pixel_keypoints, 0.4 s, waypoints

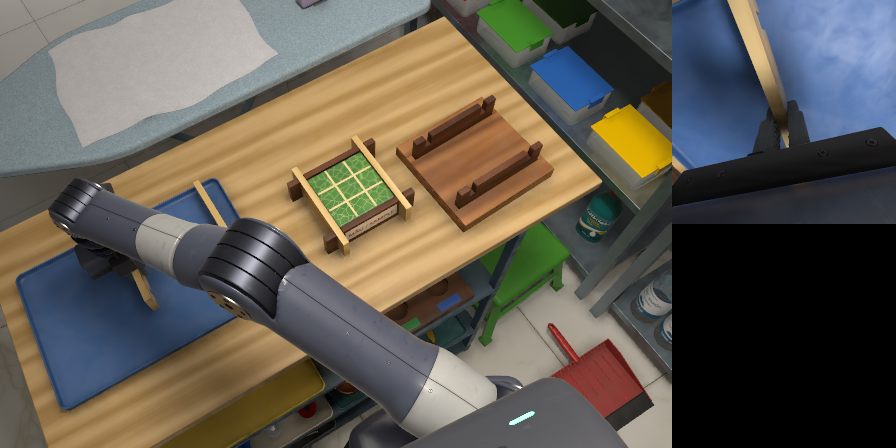R -350 83 1066, 6 47 88, 87 -47 19, 12. Base. Camera 1009, -5 -47 -88

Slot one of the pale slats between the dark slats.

R271483432294540440305532438 B500500500
